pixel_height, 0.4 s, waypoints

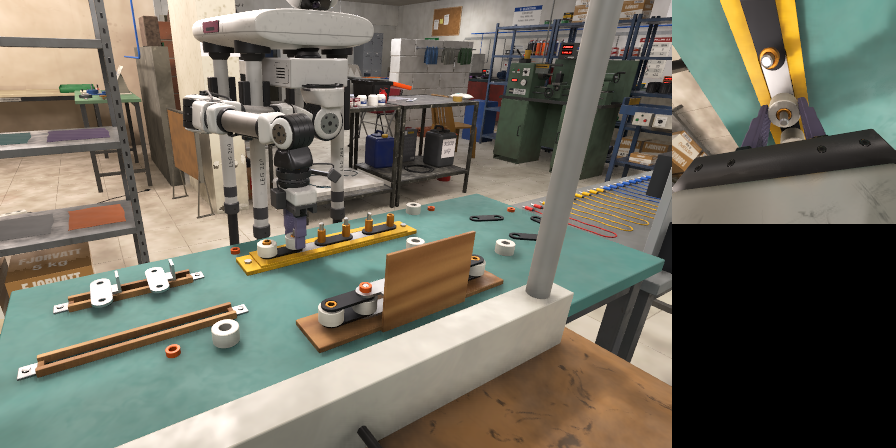R -81 359 785, 0 100 0, 51 0 -86, 39. Base. Camera 399, 1 38 92, 100 -2 0

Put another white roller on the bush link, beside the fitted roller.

R294239036500500500516 B500500500
